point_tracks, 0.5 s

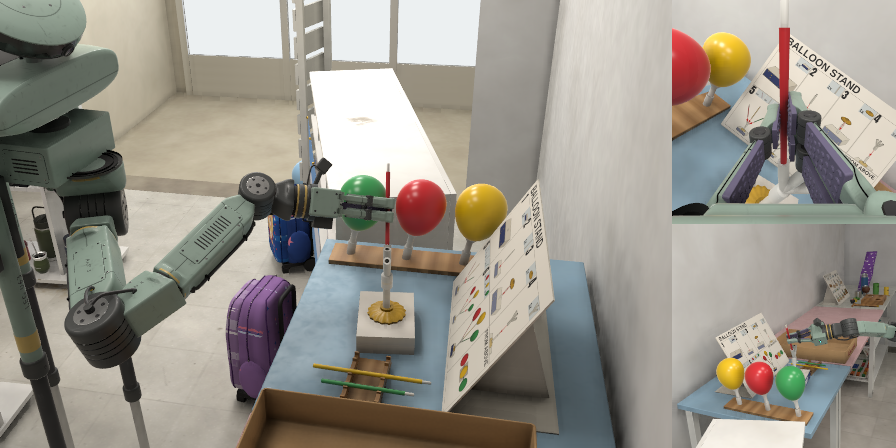R 92 -27 1362, 98 10 17, 17 -1 -98, 6. Base. Camera 877, -2 -87 -48
0: (321.6, 202.5, 1.342)
1: (381.7, 209.2, 1.375)
2: (385.0, 208.8, 1.350)
base: (0.000, 0.000, 0.000)

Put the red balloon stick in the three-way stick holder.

0: (321.6, 209.0, 1.341)
1: (382.0, 215.6, 1.372)
2: (384.6, 215.4, 1.352)
